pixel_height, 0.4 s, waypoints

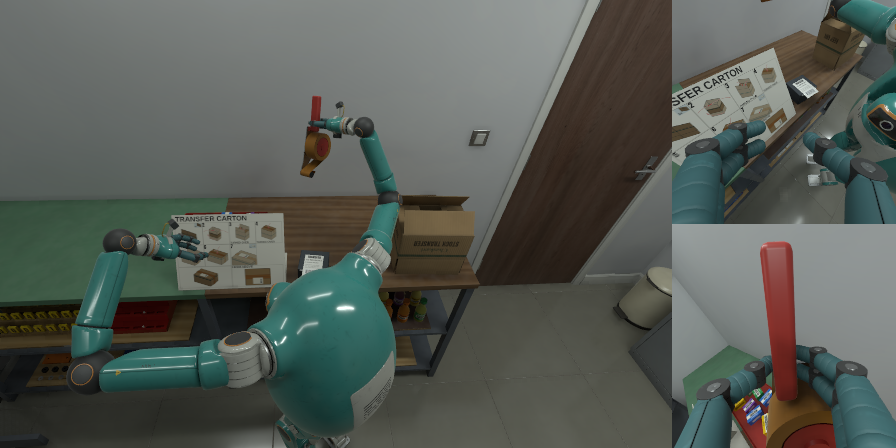R -58 602 1281, -75 25 61, 66 31 69, 15, tips 0 -17 145, 12 16 146, -12 16 147. L -391 781 757, 53 64 55, 72 -1 -69, 40, tips 0 29 145, 12 -28 146, -12 -28 146. Base. Camera 1135, 3 66 75, 100 -4 0

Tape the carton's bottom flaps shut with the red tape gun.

R318114564500501507485t500526487i500476489m500473486 L198249353500500500501t500500500i500500500m500500500 B500500500
